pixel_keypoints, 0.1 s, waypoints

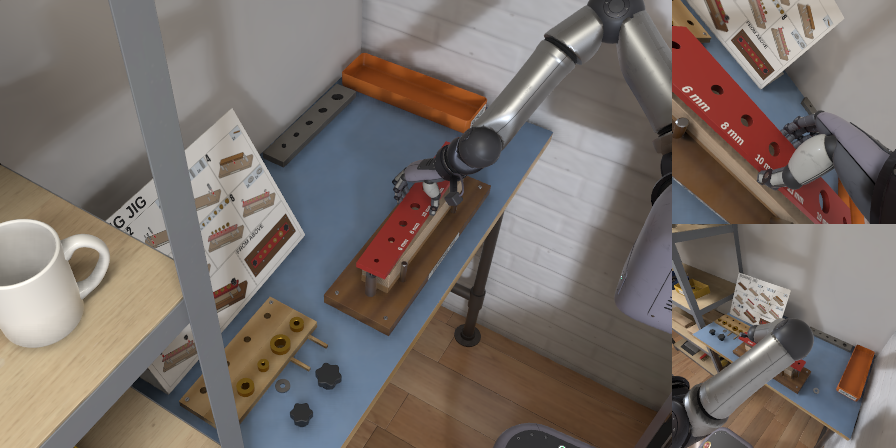R 150 -38 1374, 0 68 73, -86 -38 35, 52, tips 11 6 104, 17 70 106, 3 70 105, -11 71 102. Base. Camera 1113, 0 -67 -74

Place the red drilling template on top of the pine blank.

R584399502591479504564462500t502527496i500486499m500491499r500496499 B500500500
